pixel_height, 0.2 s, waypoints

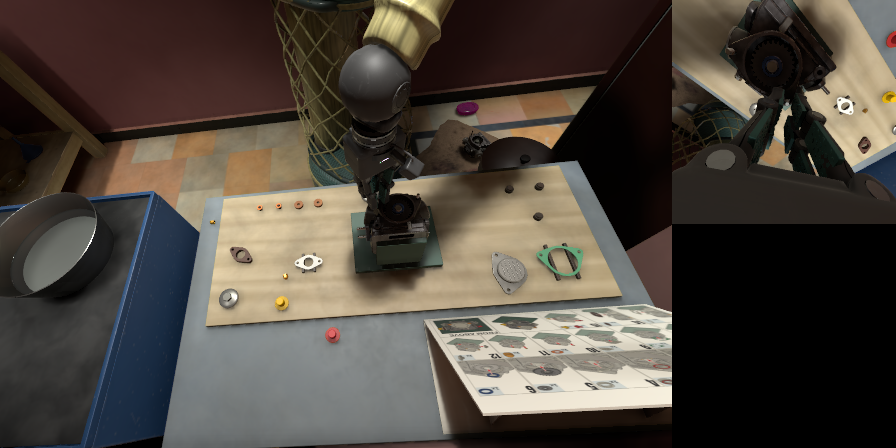R 19 493 333, 0 100 0, -87 0 -49, 13. Camera 670, -9 87 48, 99 10 0

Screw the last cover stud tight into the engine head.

R371192177500445500500
